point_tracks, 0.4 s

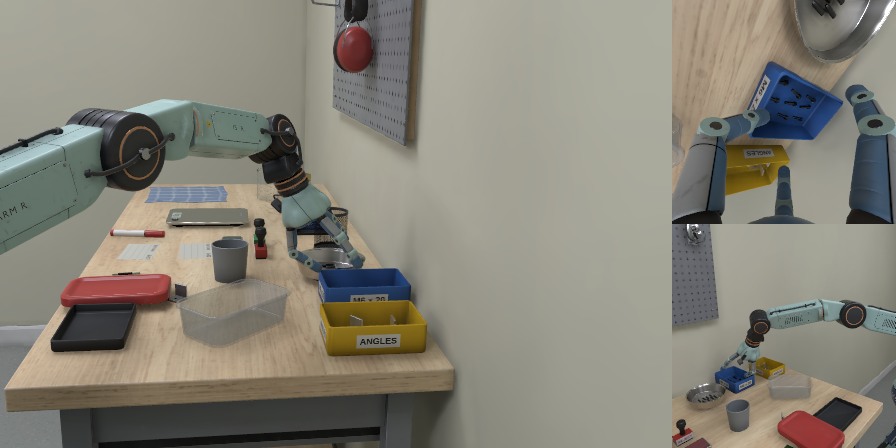R -11 64 1261, 42 85 33, 90 -45 1, 111, tips 0 -27 147, 71 41 147, -71 41 147. Camera 1359, 3 -97 -24
0: (301.2, 202.3, 1.222)
1: (297.7, 273.0, 1.260)
2: (360.4, 241.7, 1.262)
3: (0.000, -0.027, 0.147)
4: (0.071, 0.041, 0.147)
5: (-0.071, 0.041, 0.147)

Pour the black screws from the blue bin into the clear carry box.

0: (299.8, 209.1, 1.222)
1: (296.1, 279.6, 1.261)
2: (359.2, 248.1, 1.262)
3: (0.000, -0.028, 0.146)
